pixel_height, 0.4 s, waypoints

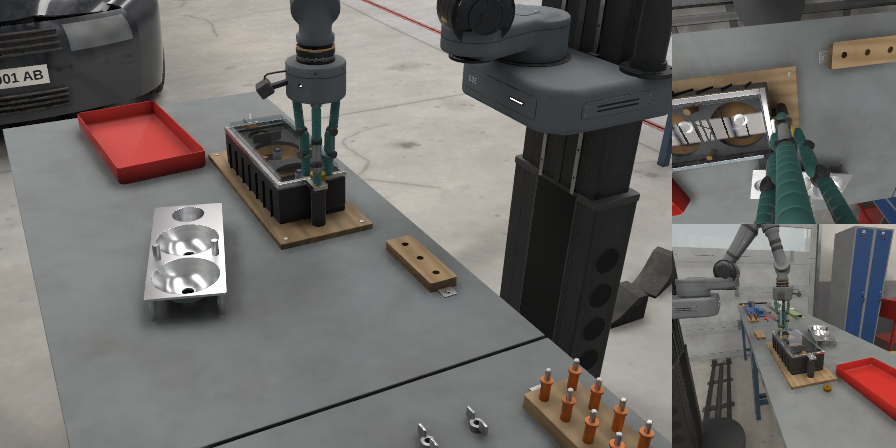R -35 550 1199, 0 100 -1, 88 0 -48, 29. Base. Camera 667, 0 48 88, 100 0 0

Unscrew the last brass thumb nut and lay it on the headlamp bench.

R316170117500499500488 B500500500
